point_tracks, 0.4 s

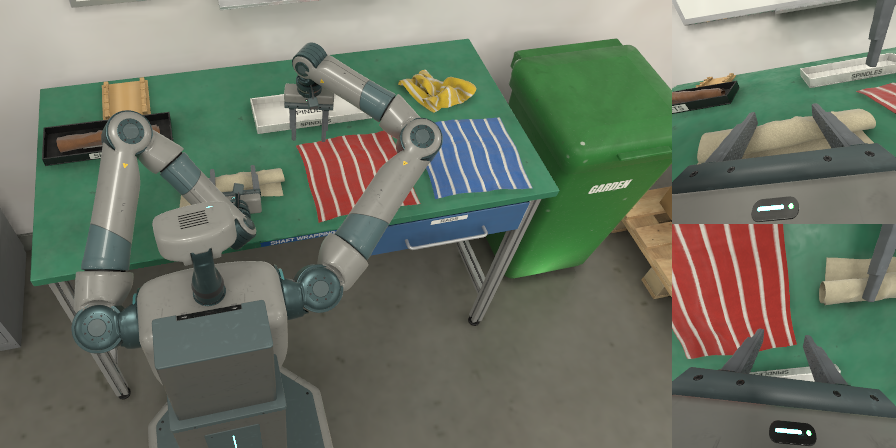R -76 -249 1746, -5 60 80, -100 -4 -2, 72. L -285 -141 1718, -17 -62 77, 98 -11 14, 99. Base. Camera 2195, 5 -60 -80
0: (308.3, 102.1, 1.651)
1: (324.1, 135.2, 1.748)
2: (291.5, 133.6, 1.745)
10: (234.2, 197.4, 1.626)
11: (253.6, 169.8, 1.726)
12: (210.3, 174.0, 1.710)
base: (0.000, 0.000, 0.000)

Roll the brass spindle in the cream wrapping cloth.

0: (308.3, 102.1, 1.650)
1: (324.1, 135.1, 1.747)
2: (291.5, 133.5, 1.745)
10: (234.5, 200.0, 1.619)
11: (253.9, 172.2, 1.719)
12: (210.4, 176.4, 1.703)
